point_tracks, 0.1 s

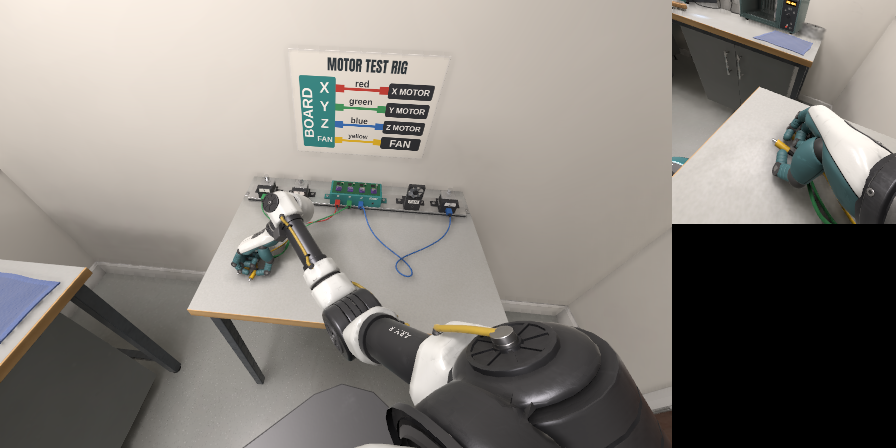R -222 139 733, -10 92 37, -99 -10 -2, 7, tips 18 31 106, 18 63 108, 6 43 74, -10 40 66, -22 39 60. Base. Head -34 45. Camera 631, 2 -69 -72
0: (251.8, 233.9, 0.689)
1: (257.2, 275.1, 0.733)
2: (247.2, 274.1, 0.732)
3: (0.018, 0.031, 0.106)
4: (0.018, 0.063, 0.108)
5: (0.006, 0.043, 0.074)
6: (-0.010, 0.040, 0.066)
7: (-0.022, 0.039, 0.060)
base: (0.000, 0.000, 0.000)
head: (-0.598, 0.777)

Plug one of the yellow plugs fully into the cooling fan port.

0: (252.2, 235.2, 0.693)
1: (257.4, 276.1, 0.737)
2: (249.2, 275.4, 0.737)
3: (0.018, 0.034, 0.106)
4: (0.019, 0.058, 0.108)
5: (0.006, 0.044, 0.075)
7: (-0.021, 0.039, 0.059)
